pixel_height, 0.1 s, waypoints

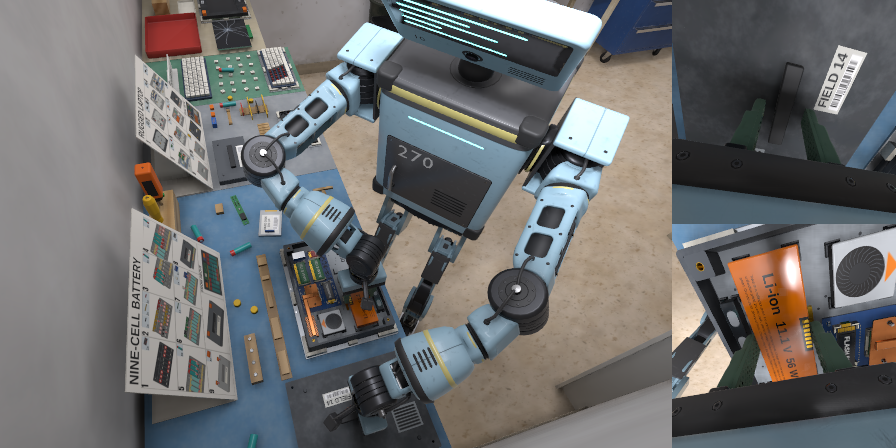R 103 928 446, 1 100 1, -96 2 -29, 58. L 103 954 168, 0 100 0, -29 0 96, 42. Base. Camera 988, 4 81 59, 100 -5 0

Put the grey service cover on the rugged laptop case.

R358295055500500500489 L360411027500501501500 B500500500
